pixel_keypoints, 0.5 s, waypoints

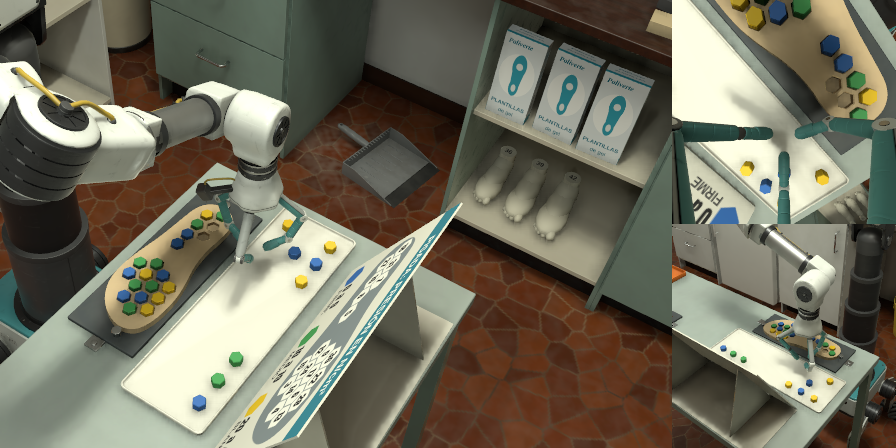R -140 59 1462, -10 71 70, 21 -67 71, 32, tips 0 -23 167, 19 11 167, -19 11 167. Camera 1143, 9 -67 -74

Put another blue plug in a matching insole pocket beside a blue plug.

R461470518456561519459531516t500500500i500500500m500500500
